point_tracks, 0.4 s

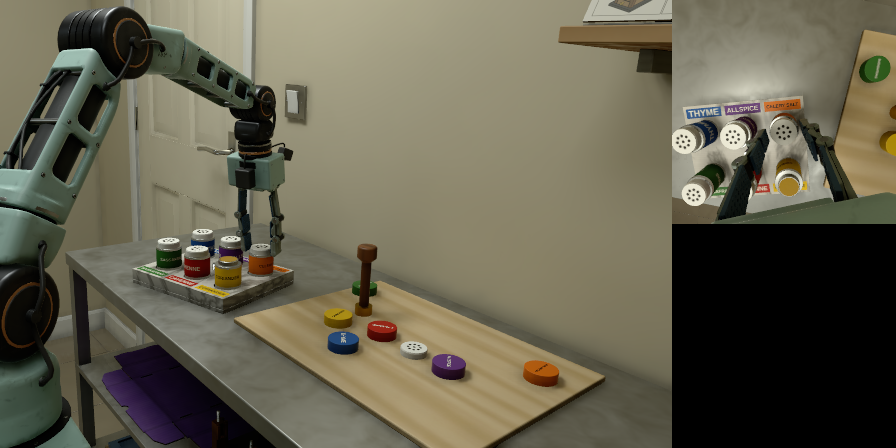R -152 37 1219, 1 93 36, 91 14 -38, 56. Base. Camera 450, 5 -97 -25
0: (256.3, 184.4, 1.176)
1: (243.6, 238.5, 1.234)
2: (276.1, 244.2, 1.205)
base: (0.000, 0.000, 0.000)

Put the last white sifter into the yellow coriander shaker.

0: (257.0, 181.2, 1.173)
1: (243.1, 235.4, 1.231)
2: (278.0, 241.4, 1.200)
